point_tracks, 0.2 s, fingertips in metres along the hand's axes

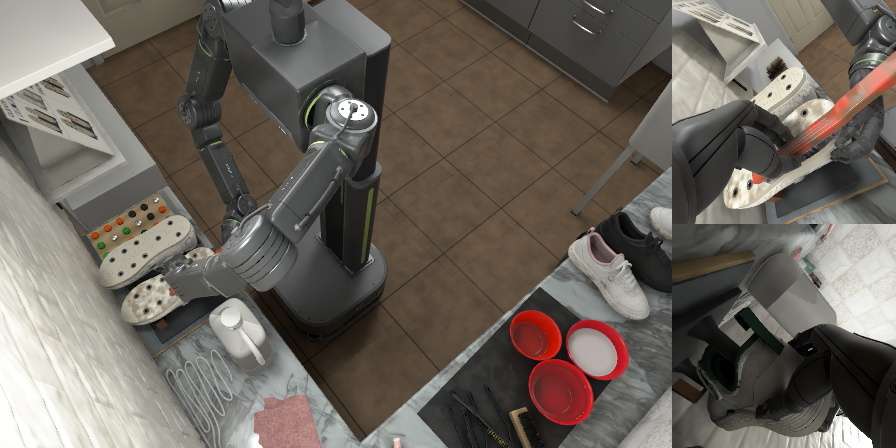R -341 119 1248, -77 52 -37, 63 68 -37, 65, tips 13 -2 105, 18 73 105, 3 77 105, -10 78 102, -22 75 92. L -354 126 1160, 4 45 89, 69 63 -35, 14, tips 14 -26 105, 20 -51 105, 5 -52 105, -9 -36 47, -18 -35 43. Base. Camera 1271, 0 -49 -87
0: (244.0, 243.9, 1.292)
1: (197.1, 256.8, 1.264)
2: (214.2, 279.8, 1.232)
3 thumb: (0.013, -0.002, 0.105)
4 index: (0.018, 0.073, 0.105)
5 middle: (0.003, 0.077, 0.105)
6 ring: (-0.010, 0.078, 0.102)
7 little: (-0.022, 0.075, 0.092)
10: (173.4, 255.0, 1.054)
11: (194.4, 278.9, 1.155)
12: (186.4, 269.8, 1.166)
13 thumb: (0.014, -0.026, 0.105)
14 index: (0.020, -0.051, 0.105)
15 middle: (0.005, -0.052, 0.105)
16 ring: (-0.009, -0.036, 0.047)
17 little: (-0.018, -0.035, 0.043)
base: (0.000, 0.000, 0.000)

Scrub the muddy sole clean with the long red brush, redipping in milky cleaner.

0: (243.8, 243.9, 1.291)
1: (198.4, 258.8, 1.260)
2: (212.4, 277.7, 1.234)
3 thumb: (0.012, 0.036, 0.101)
4 index: (0.017, 0.056, 0.104)
5 middle: (0.003, 0.066, 0.104)
6 ring: (-0.011, 0.073, 0.102)
7 little: (-0.023, 0.073, 0.093)
10: (190.7, 244.1, 1.065)
11: (208.4, 266.9, 1.169)
12: (203.6, 261.6, 1.176)
13 thumb: (0.016, -0.049, 0.096)
14 index: (0.018, -0.038, 0.101)
15 middle: (0.005, -0.043, 0.101)
16 ring: (-0.009, -0.035, 0.047)
